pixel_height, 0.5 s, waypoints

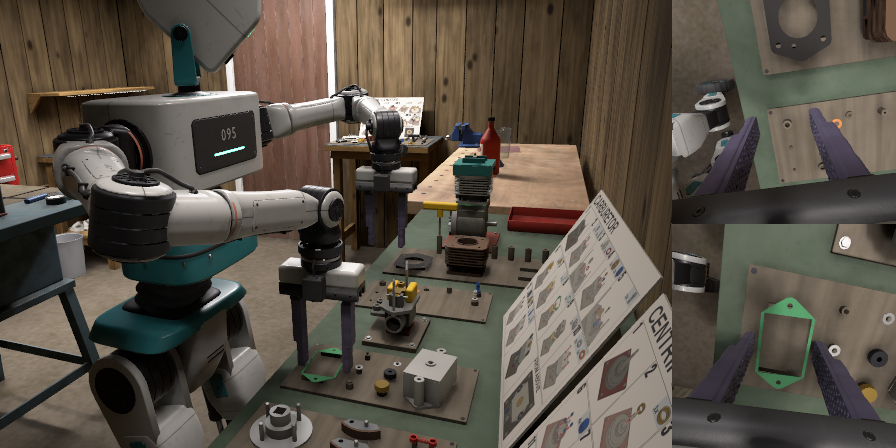R -32 461 795, 0 100 0, 95 0 -32, 66. L 104 384 1179, 0 100 0, 93 0 -36, 58. Base. Camera 480, -1 28 96, 100 3 0

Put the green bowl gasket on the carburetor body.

R324358019500500501483 L386239096500500500500 B500500500
